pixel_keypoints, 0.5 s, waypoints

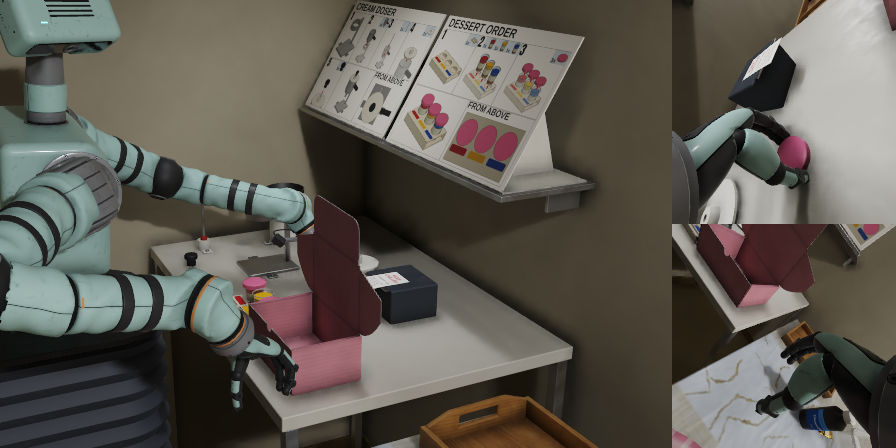R -108 244 1216, -1 95 33, 78 -20 60, 64, tips 12 1 105, 18 77 105, 3 77 105. L -12 143 1885, 0 94 33, -95 -11 30, 48, tips 13 -7 105, 18 -66 106, 3 -68 105. Base. Camera 765, 1 -94 -33

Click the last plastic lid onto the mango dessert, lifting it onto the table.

R422638500401765501447738499t500501500i500500500m500500500 L494512498483585496503590499t501473495i499517497m501512498 B500500500
